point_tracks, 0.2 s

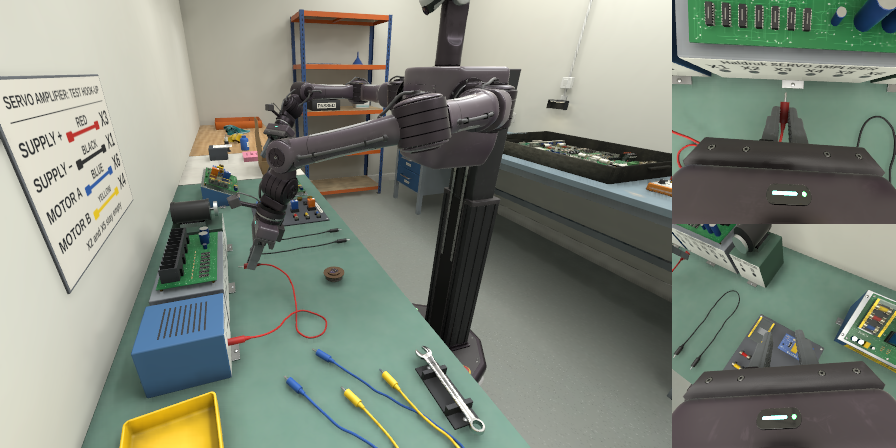R -253 -256 1198, -41 90 -16, -79 -27 55, 32. L -207 95 797, -38 87 30, -26 -41 87, 12. Base. Camera 505, 0 -91 -43
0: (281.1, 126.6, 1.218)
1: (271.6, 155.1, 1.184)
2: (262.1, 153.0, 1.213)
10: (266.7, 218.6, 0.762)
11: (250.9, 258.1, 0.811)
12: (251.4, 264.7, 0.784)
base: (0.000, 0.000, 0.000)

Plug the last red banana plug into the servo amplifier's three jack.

0: (281.0, 126.6, 1.218)
1: (271.5, 155.1, 1.184)
2: (262.0, 153.0, 1.213)
10: (260.7, 224.9, 0.763)
11: (245.3, 265.6, 0.805)
12: (245.9, 269.9, 0.788)
